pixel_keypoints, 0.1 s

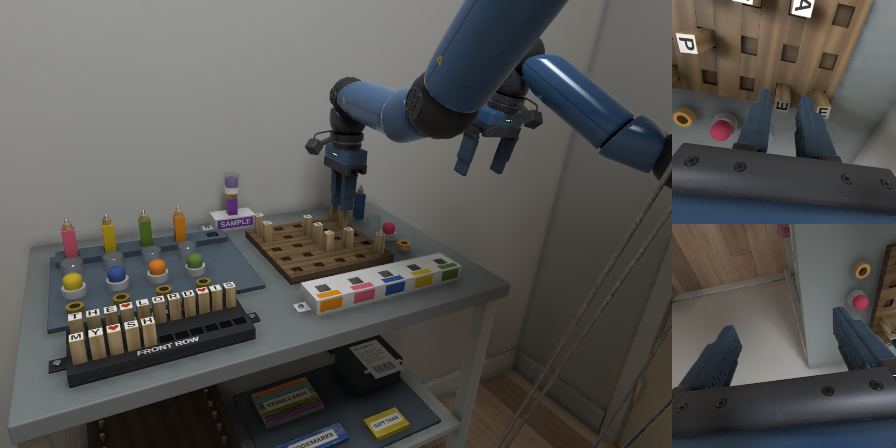R 296 -117 932, -19 86 48, -86 9 -50, 94. L 13 -48 987, -6 93 37, -51 -35 78, 27. Base. Camera 1255, 6 -92 -38

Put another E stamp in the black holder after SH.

R663329500 L509388502 B500500500
